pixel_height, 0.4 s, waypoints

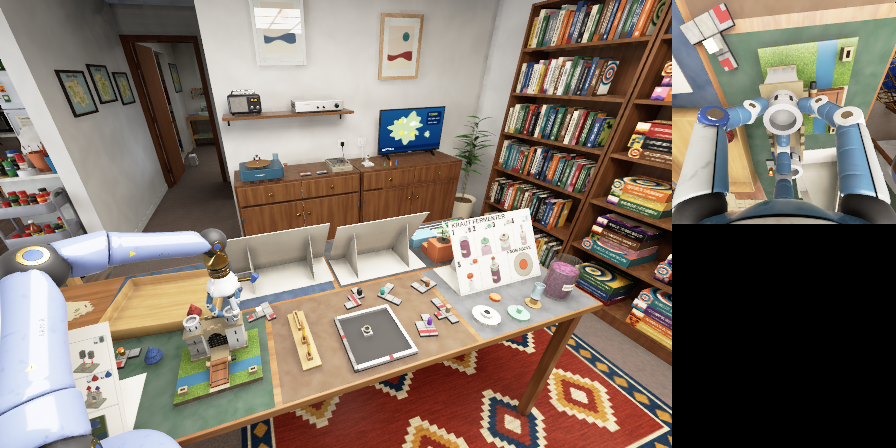R -338 640 636, 0 100 -1, -30 -1 -95, 38, tips 0 -28 146, 23 13 147, -24 13 146. Base. Camera 801, -1 47 88, 100 2 0

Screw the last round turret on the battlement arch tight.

R229310165500535499485t500510496i486493493m511491494 B500500500
